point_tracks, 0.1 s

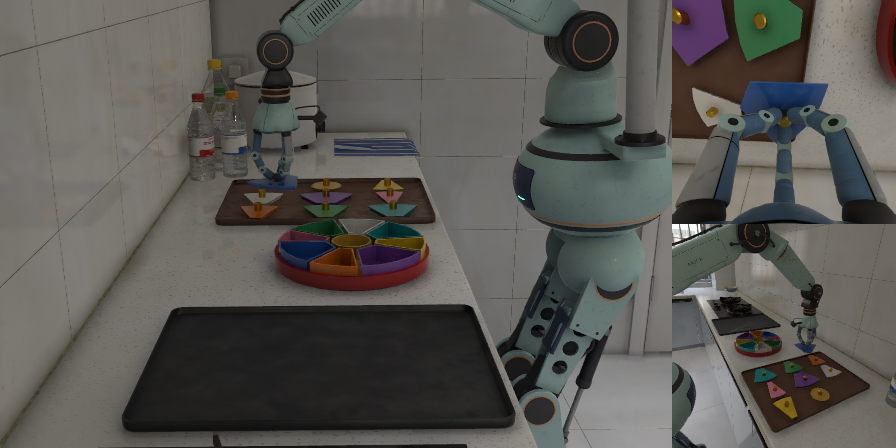R -121 -106 1680, 0 95 31, -45 28 -85, 9, tips 0 -11 145, 11 7 145, -12 7 146. Base. Camera 514, -1 -95 -30
0: (275.2, 114.5, 1.642)
1: (280.2, 170.4, 1.692)
2: (272.9, 173.5, 1.667)
3: (0.000, -0.011, 0.145)
4: (0.011, 0.007, 0.145)
5: (-0.012, 0.007, 0.146)
base: (0.000, 0.000, 0.000)

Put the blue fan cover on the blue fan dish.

0: (279.6, 119.7, 1.586)
1: (287.4, 177.0, 1.639)
2: (274.5, 181.4, 1.606)
3: (0.000, 0.013, 0.128)
4: (-0.019, -0.011, 0.120)
5: (0.019, -0.012, 0.119)
